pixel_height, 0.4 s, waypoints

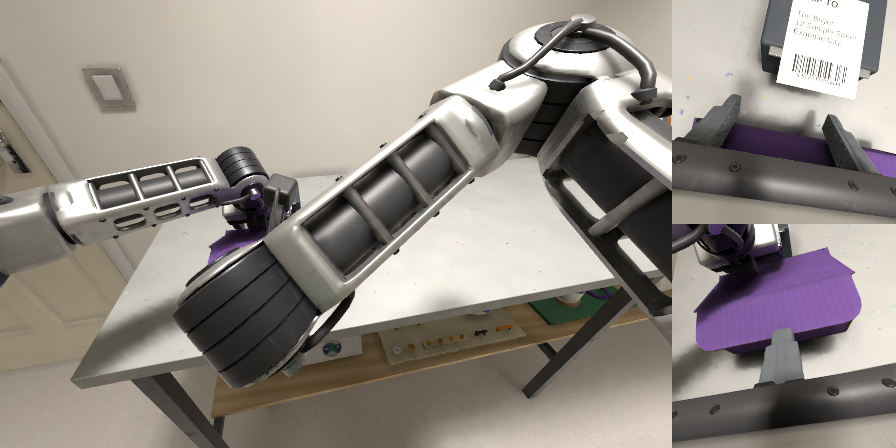R -78 255 254, -13 62 78, 99 0 17, 0. L -158 330 461, -10 83 55, 98 0 18, 90. Base. Head -11 36. Camera 389, 0 58 81, 100 0 0

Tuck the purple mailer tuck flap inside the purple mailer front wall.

R280267125500501500500 L265226055499501500499 B500500500 E500500
